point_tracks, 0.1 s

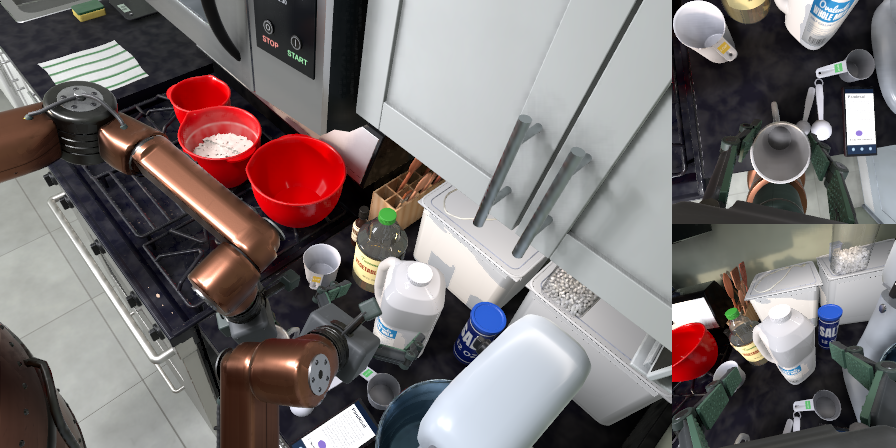R 76 147 815, 48 -11 87, 78 52 -36, 138. L -109 225 900, 19 56 81, 30 75 -59, 77. Camera 930, 6 -63 -77
0: (347.9, 333.6, 0.710)
1: (343.6, 284.7, 0.843)
2: (420.4, 340.1, 0.787)
10: (255.2, 319.4, 0.803)
11: (282.5, 369.7, 0.872)
12: (270.1, 322.2, 0.929)

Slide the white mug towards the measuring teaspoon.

0: (365.4, 331.8, 0.736)
1: (353.5, 284.6, 0.868)
2: (431.9, 333.5, 0.818)
10: (255.5, 319.4, 0.803)
11: (284.6, 377.0, 0.864)
12: (268.6, 315.8, 0.937)
